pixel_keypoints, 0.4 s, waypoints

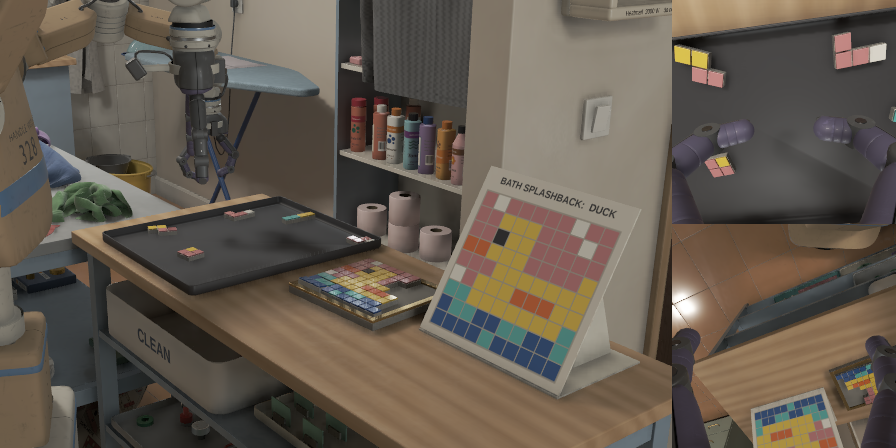R -187 -88 1301, -2 95 31, -22 -31 92, 126, tips 0 -74 146, 0 74 147. L -274 -97 2091, -1 95 31, 84 -16 52, 41, tips 0 29 130, 0 -29 130. Base. Camera 688, 1 -95 -32

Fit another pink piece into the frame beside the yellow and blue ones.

R358269500366423500356382500i500500500 L357358495374437495344442495t500503500i500498500 B500500500
